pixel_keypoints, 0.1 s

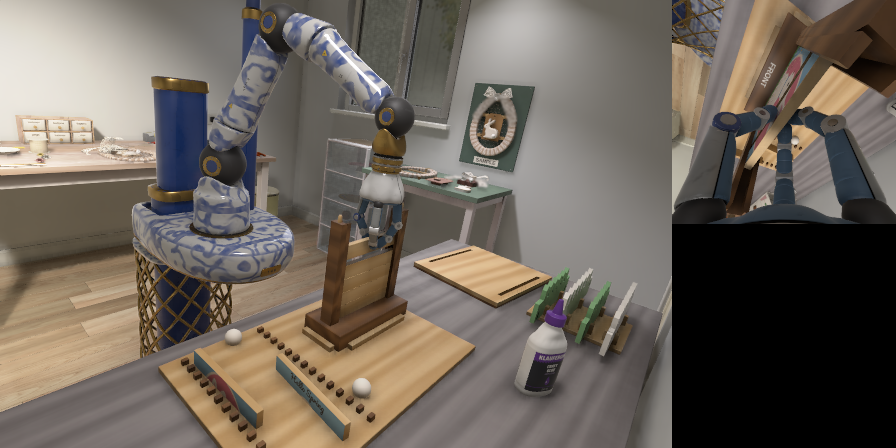R 79 37 797, -12 94 30, 72 30 -63, 10, tips 0 -17 146, 8 6 144, -10 6 144. Base. Camera 1277, 11 -94 -31

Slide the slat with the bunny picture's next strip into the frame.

R545449505532531501539535508t500512494i500492497m499494499 B500500500
